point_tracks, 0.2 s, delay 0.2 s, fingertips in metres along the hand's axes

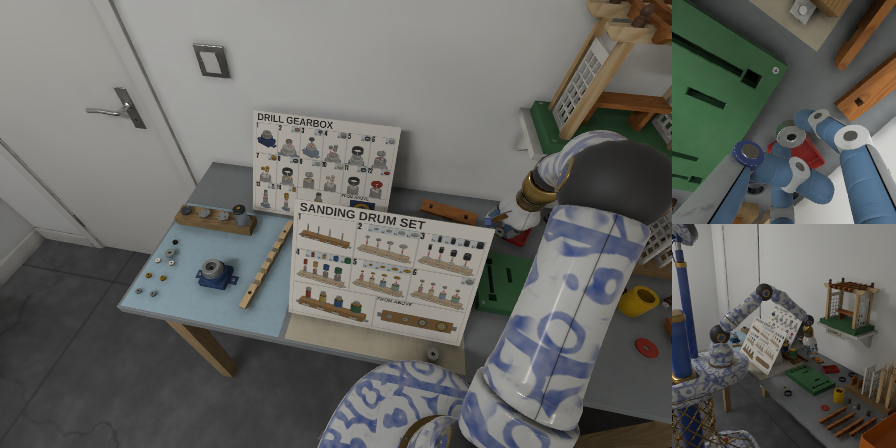R 430 24 844, 2 49 87, 14 -86 49, 31, tips 0 29 102, 18 9 150, -20 9 151. Base. Camera 780, 0 -63 -78
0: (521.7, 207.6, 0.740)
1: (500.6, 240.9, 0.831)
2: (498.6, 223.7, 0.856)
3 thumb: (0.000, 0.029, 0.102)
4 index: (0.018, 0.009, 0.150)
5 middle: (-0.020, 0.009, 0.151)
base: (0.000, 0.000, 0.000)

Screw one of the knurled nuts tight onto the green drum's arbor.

0: (540.1, 220.3, 0.716)
1: (516.4, 250.6, 0.811)
2: (514.7, 237.9, 0.828)
4 index: (0.009, 0.007, 0.147)
5 middle: (-0.011, 0.007, 0.149)
